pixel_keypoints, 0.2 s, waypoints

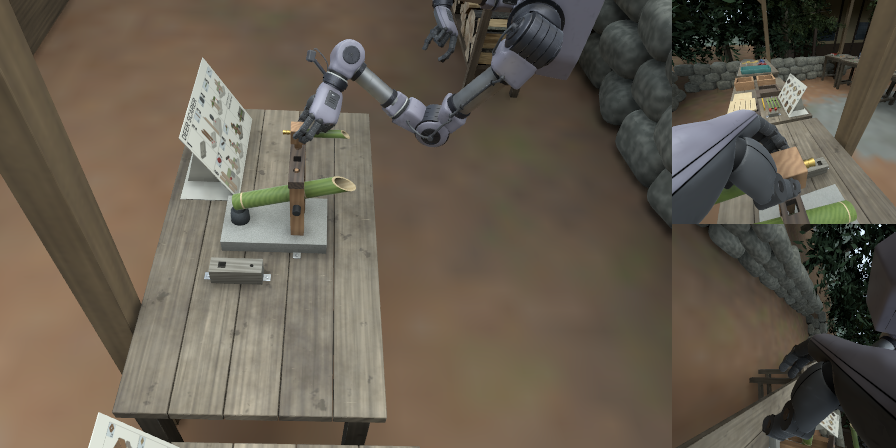R 329 -575 1793, -49 77 41, 63 63 -46, 63, tips 15 8 124, 24 86 125, 5 86 126, -11 40 66, -27 38 60. L -94 -242 1384, -59 53 61, -2 -76 64, 33, tips 15 -22 124, 23 -70 125, 5 -70 125, -12 -43 56, -28 -40 50. Base. Camera 1327, 5 -64 -76

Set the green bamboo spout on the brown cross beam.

R617193500t500500500i500501500m500500500r500501499l499500499 L489312500463351497463366504t506456480i498523492m500523490r500500500l500500500
